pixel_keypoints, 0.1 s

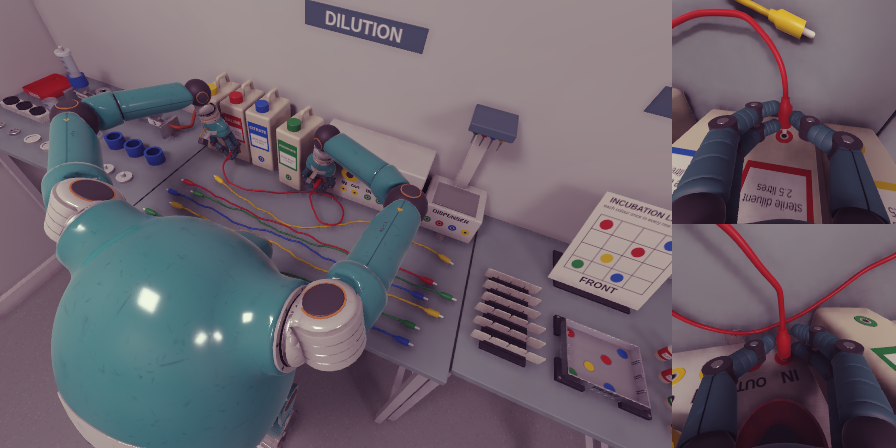R -63 -131 1064, -17 40 90, -89 -45 3, 16, tips 0 -18 145, 12 16 147, -12 15 147. L -363 -241 1110, 11 55 83, -91 -27 30, 7, tips 0 13 144, 12 -12 146, -12 -10 145. Base. Camera 784, 8 -64 -76

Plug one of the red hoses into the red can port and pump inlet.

R484411498486446499473436500t500500500i500502500m500503500 L379351500391392498396394501t500471483i500523488m500524486 B500500500
